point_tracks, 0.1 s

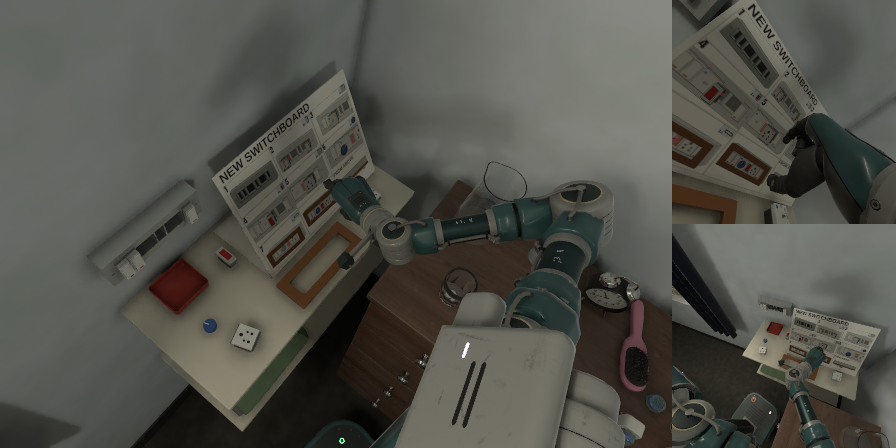R 0 -58 1047, -26 -6 96, -52 -83 -19, 35, tips 15 12 124, 15 81 125, 7 44 74, -10 40 66, -21 39 60. Base. Camera 1011, 11 -50 -86
0: (350.2, 198.2, 0.931)
1: (341.1, 207.8, 1.052)
2: (328.5, 187.3, 1.042)
3: (0.015, 0.012, 0.124)
4: (0.015, 0.081, 0.125)
5: (0.007, 0.044, 0.074)
6: (-0.010, 0.040, 0.066)
7: (-0.021, 0.039, 0.060)
base: (0.000, 0.000, 0.000)

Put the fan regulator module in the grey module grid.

0: (362.9, 183.6, 0.963)
1: (356.4, 201.4, 1.081)
2: (341.8, 182.8, 1.078)
